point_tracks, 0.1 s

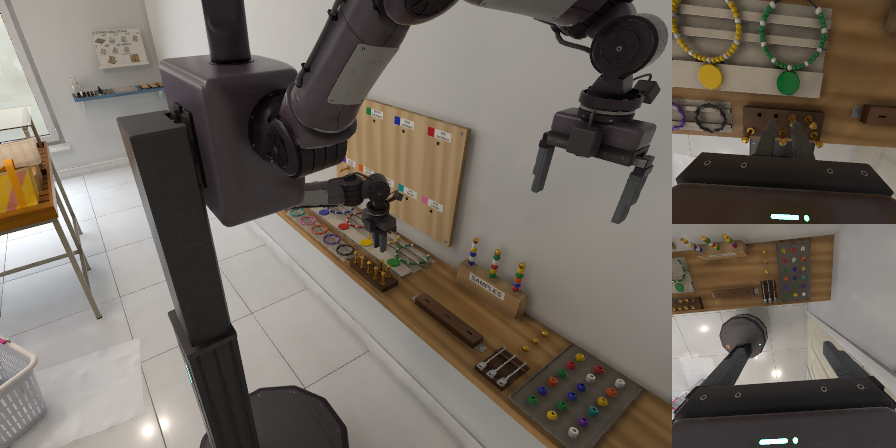R 360 -39 579, 2 86 51, 57 42 -71, 110. L 139 69 1224, 10 83 54, 56 41 -72, 21. Base. Camera 793, -2 -86 -51
0: (602.7, 116.6, 0.517)
1: (535.0, 182.0, 0.625)
2: (623.3, 214.1, 0.533)
10: (377.4, 212.7, 1.159)
11: (383.1, 247.9, 1.209)
12: (374.7, 242.0, 1.239)
base: (0.000, 0.000, 0.000)

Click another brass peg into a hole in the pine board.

0: (603.1, 116.9, 0.517)
1: (535.2, 182.3, 0.625)
2: (623.6, 214.5, 0.532)
10: (381.7, 218.6, 1.153)
11: (384.9, 254.5, 1.201)
12: (376.3, 248.4, 1.230)
